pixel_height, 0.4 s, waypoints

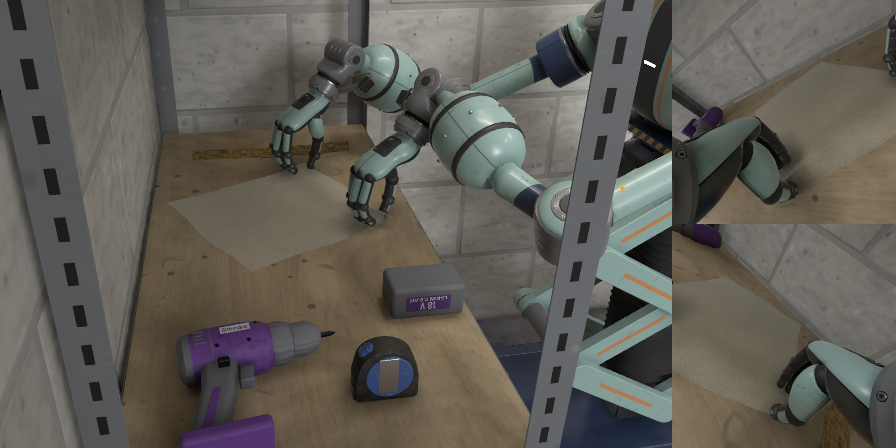R -67 520 1217, -1 100 -2, -86 -2 -51, 23, tips 15 25 124, 21 63 125, 4 63 125, -12 64 122. L 61 520 1024, -2 100 2, 85 1 52, 26, tips 15 -23 124, 21 -64 125, 4 -64 125, -12 -64 122. Camera 534, 0 47 88, 100 0 0

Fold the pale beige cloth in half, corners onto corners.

R299166010500500500486t500507500i500492500m500492500r500492500 L370213009499500501487t500495500i500508500m500508500r500508500
